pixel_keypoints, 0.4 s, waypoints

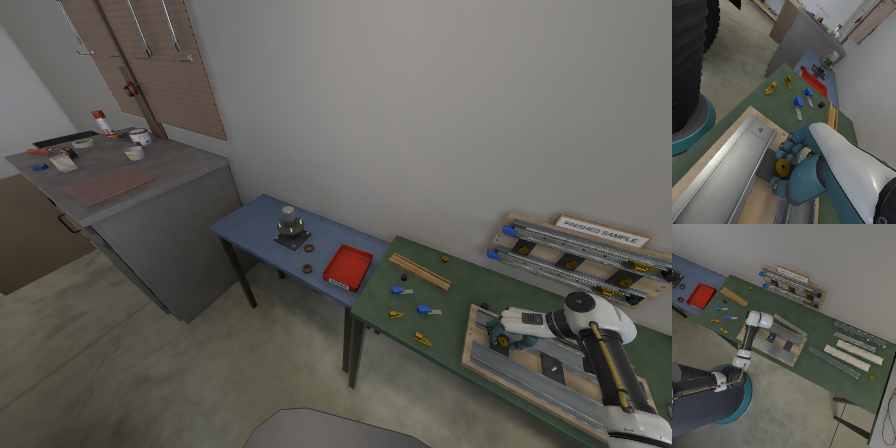R 469 331 629, 0 77 63, -85 -33 41, 24, tips 15 26 125, 24 65 125, 6 65 125, -10 40 66, -21 39 59. Base. Camera 698, 0 -77 -64

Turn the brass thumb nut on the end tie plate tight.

R687642500670677507660670493t501518495i498491497m500491497r500500498l500500498 B500500500
